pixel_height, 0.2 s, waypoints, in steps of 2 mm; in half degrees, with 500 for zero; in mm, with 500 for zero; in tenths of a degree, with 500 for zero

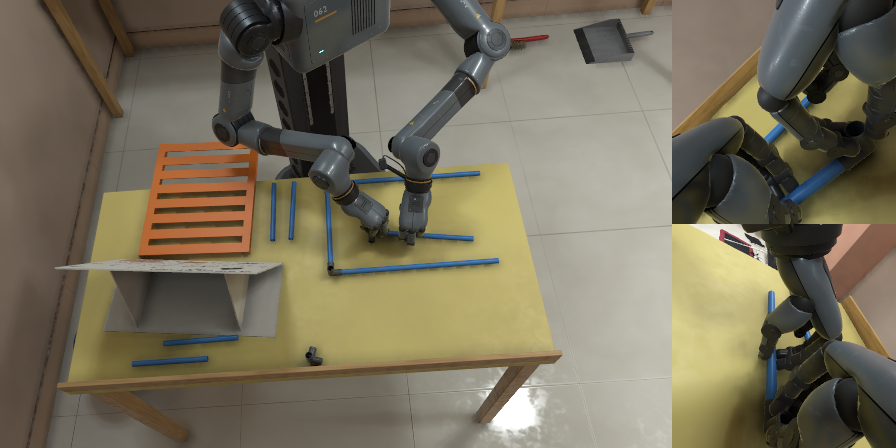R 14 1238 710, 0 100 1, 86 1 -50, 7, tips 16 34 123, 24 57 124, 6 58 124, -14 43 56. L 100 1253 696, 0 100 0, 12 0 99, 6, tips 16 -33 124, 24 -56 124, 6 -56 124, -14 -43 56. Base. Camera 2051, -5 86 50, 100 6 0

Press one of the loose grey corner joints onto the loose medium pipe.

R372227403501500501493t503529487i499486494m500486494r500500500 L403232399500501501494t505470488i499517492m500512494r500500500 B500500500
